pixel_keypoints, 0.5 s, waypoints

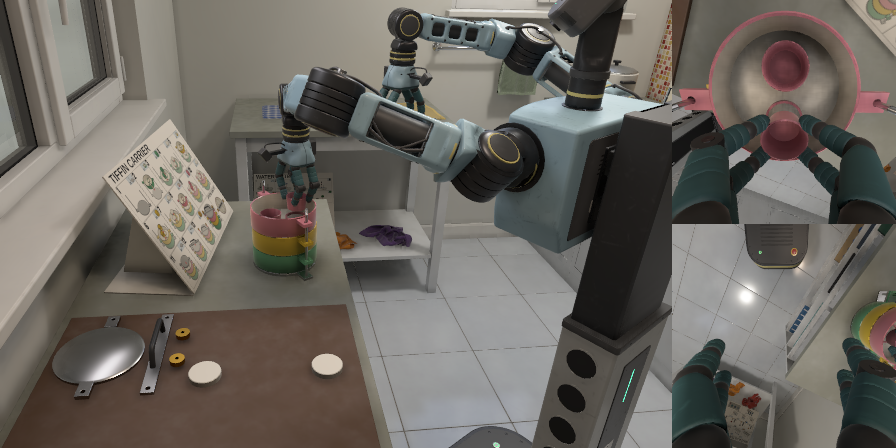R 149 -248 1276, -2 90 44, -79 25 -56, 112, tips 19 -66 131, 19 66 131, -19 66 131, -19 -66 131. L -90 -66 1213, -2 90 44, -58 -37 73, 27, tips 19 22 130, 19 -21 130, -19 -21 130, -19 22 131. Base. Camera 636, 2 -90 -44

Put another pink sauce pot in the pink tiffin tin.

R564270501 L459398509456468504463475513t500493498i500513496m500511496r500487496 B500500500
